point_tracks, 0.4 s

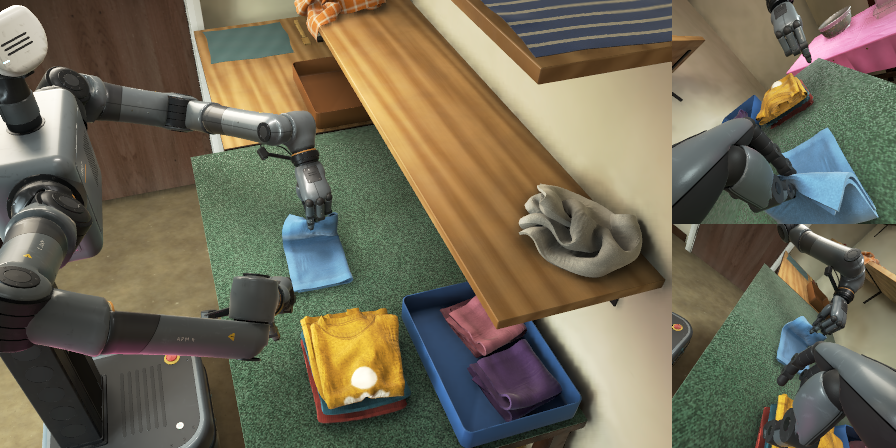R -114 185 1185, 16 72 68, 2 -69 73, 28, tips 17 16 124, 26 77 125, 6 44 75, -13 40 67. L -54 -4 1434, 6 80 59, -38 -53 76, 0, tips 14 -34 124, 24 -51 125, 6 -45 63, -14 -43 56. Base. Camera 1070, -2 -73 -68
0: (261.0, 278.1, 1.103)
1: (274.6, 329.6, 1.167)
2: (276.9, 309.4, 1.202)
3: (0.017, 0.016, 0.124)
4: (0.026, 0.077, 0.125)
5: (0.006, 0.044, 0.075)
6: (-0.013, 0.040, 0.067)
10: (307.4, 177.4, 1.363)
11: (310.3, 218.8, 1.441)
12: (313.3, 223.4, 1.426)
13: (0.014, -0.034, 0.124)
14: (0.024, -0.051, 0.125)
15: (0.006, -0.045, 0.063)
16: (-0.014, -0.043, 0.056)
base: (0.000, 0.000, 0.000)

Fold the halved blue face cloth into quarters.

0: (260.9, 278.0, 1.104)
1: (274.5, 329.6, 1.167)
2: (276.8, 309.3, 1.202)
3: (0.017, 0.015, 0.124)
5: (0.006, 0.044, 0.074)
6: (-0.013, 0.040, 0.066)
10: (311.0, 192.6, 1.342)
11: (313.7, 233.2, 1.422)
12: (316.7, 238.1, 1.407)
13: (0.018, -0.054, 0.118)
14: (0.022, -0.031, 0.116)
15: (0.006, -0.045, 0.064)
16: (-0.013, -0.042, 0.057)
